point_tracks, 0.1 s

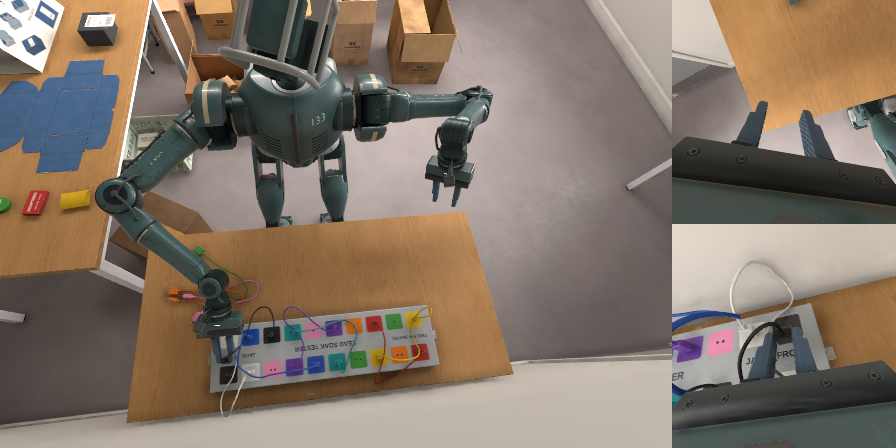R -295 353 870, 5 97 23, -99 7 -8, 21. L 302 -69 908, 12 68 72, -86 -29 42, 42. Base. Camera 1045, 4 -41 -91
0: (217.9, 314.8, 0.843)
1: (231.9, 355.0, 0.872)
2: (216.2, 356.6, 0.868)
10: (449.8, 163.0, 0.822)
11: (433.0, 195.3, 0.921)
12: (455.2, 201.2, 0.896)
base: (0.000, 0.000, 0.000)

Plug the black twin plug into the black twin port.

0: (217.4, 317.4, 0.838)
1: (227.9, 357.3, 0.869)
2: (219.8, 358.2, 0.867)
10: (449.9, 163.0, 0.822)
11: (433.1, 195.3, 0.921)
12: (455.3, 201.1, 0.895)
